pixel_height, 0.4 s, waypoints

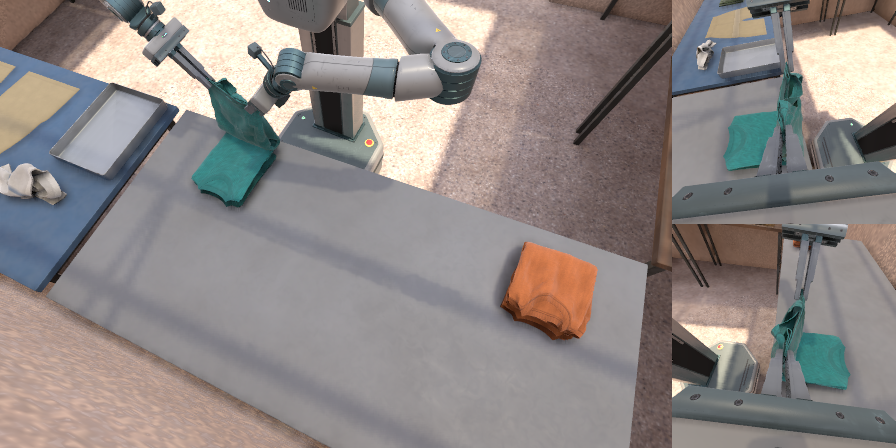R -420 747 798, 59 74 -30, -46 1 -89, 7. L -282 748 698, -59 74 31, 45 -1 89, 7. Base. Camera 979, -5 91 40, 100 6 0

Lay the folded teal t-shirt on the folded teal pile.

R190125183549523500499 L234147181528479459499 B500500500
